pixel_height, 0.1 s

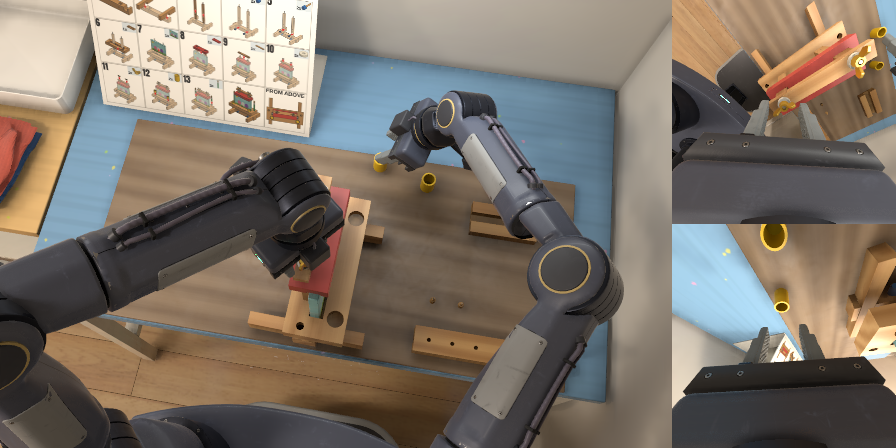R 82 1059 541, -45 87 22, -42 0 -91, 42. L -54 855 272, 1 100 0, 77 -1 64, 42. Base. Camera 1166, -1 94 35, 100 1 0

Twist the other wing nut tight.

R388146107 L302255311499444500500 B500500500
